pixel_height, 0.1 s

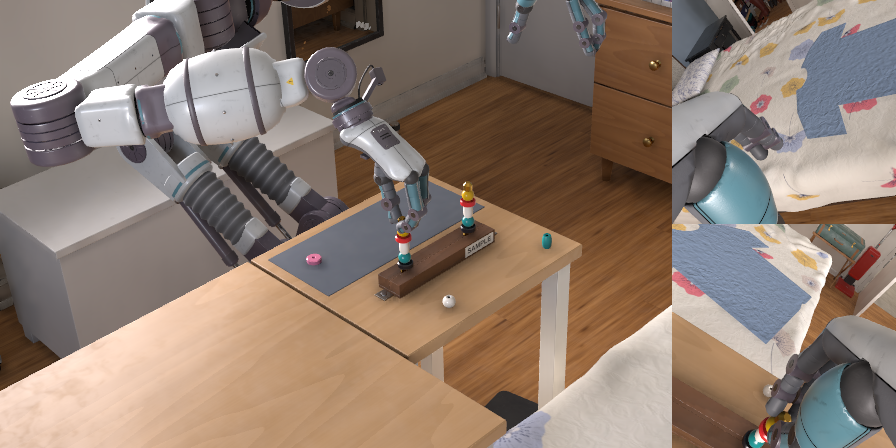R 39 932 1529, 1 100 1, 68 0 -73, 5, tips 22 45 153, 34 69 154, 9 71 154. L 328 789 1863, 0 100 0, -88 0 48, 119, tips 22 14 152, 30 -130 154, 6 -130 154. Camera 1058, -4 52 85, 100 7 0

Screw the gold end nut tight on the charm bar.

R402215126500551501495t501508498i499496498m500495498 L551039268
